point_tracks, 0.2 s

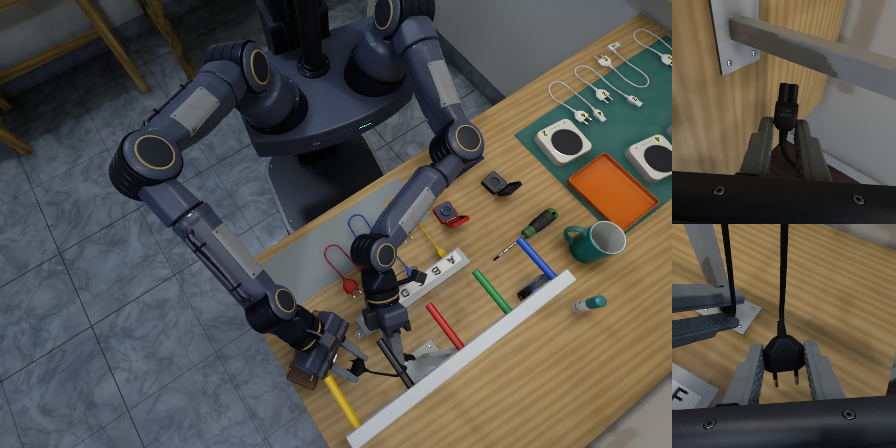R 40 281 770, 68 60 42, -43 79 -43, 34. L 121 266 792, 22 95 22, 28 15 -95, 18. Base. Camera 938, -3 -35 -94
0: (312.1, 336.4, 0.720)
1: (360.7, 352.7, 0.781)
2: (349.5, 378.6, 0.758)
10: (382.9, 300.6, 0.766)
11: (398.6, 358.8, 0.774)
12: (390.7, 350.0, 0.810)
base: (0.000, 0.000, 0.000)

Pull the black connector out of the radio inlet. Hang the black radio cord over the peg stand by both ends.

0: (312.2, 336.6, 0.721)
1: (356.8, 360.8, 0.776)
2: (352.6, 370.5, 0.768)
10: (383.4, 300.7, 0.766)
11: (397.2, 356.7, 0.783)
12: (393.0, 352.1, 0.802)
base: (0.000, 0.000, -0.001)
